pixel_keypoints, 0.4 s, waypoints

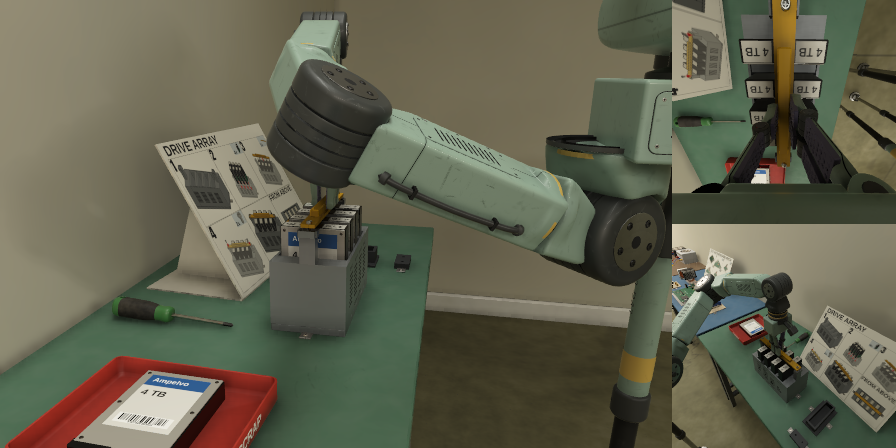R -19 -46 892, -1 96 27, 98 6 -19, 13. Base. Camera 385, 1 -96 -27

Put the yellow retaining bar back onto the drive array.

R487352502481462501493464504
